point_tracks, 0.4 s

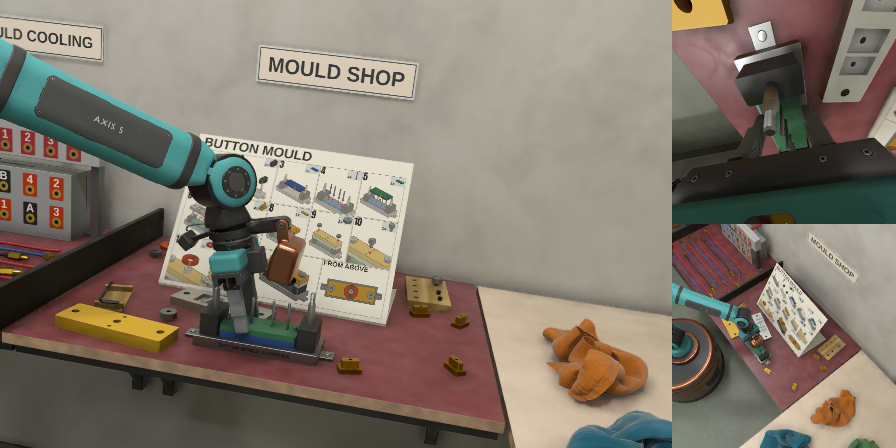R -143 151 974, 14 97 22, 15 -24 96, 50. Base. Camera 444, 11 -96 -24
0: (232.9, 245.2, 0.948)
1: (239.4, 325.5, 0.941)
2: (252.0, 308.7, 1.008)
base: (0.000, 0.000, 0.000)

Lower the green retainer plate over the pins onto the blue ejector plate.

0: (232.9, 245.3, 0.949)
1: (240.3, 324.3, 0.946)
2: (251.1, 309.9, 1.004)
